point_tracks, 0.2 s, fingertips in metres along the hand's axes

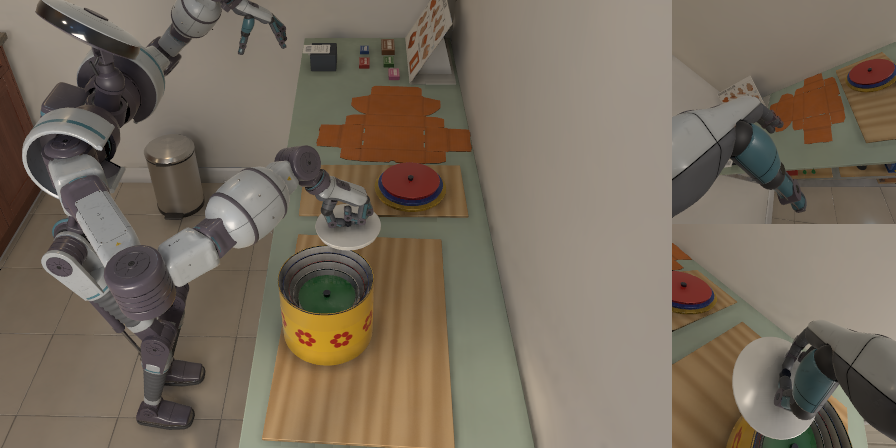R 33 6 1674, 4 76 65, 99 -9 5, 4, tips 24 40 133, 28 73 135, 9 56 79. L -248 -595 2203, 2 75 66, -95 23 -23, 119, tips 21 14 152, 30 -130 154, 6 -130 154. Base. Camera 1373, -2 -75 -66
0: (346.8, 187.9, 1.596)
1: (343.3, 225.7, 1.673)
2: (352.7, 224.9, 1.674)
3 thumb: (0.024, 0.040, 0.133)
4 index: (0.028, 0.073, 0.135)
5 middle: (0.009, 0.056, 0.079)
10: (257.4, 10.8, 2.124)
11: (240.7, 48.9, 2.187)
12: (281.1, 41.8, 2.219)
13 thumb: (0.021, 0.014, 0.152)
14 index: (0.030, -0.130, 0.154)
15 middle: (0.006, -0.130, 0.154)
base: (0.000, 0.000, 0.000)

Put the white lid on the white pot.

0: (338.5, 198.0, 1.554)
1: (335.6, 236.2, 1.632)
2: (343.7, 235.7, 1.633)
3 thumb: (0.026, 0.050, 0.128)
4 index: (0.029, 0.063, 0.129)
10: (257.4, 10.8, 2.124)
11: (240.7, 48.9, 2.188)
12: (281.0, 41.8, 2.220)
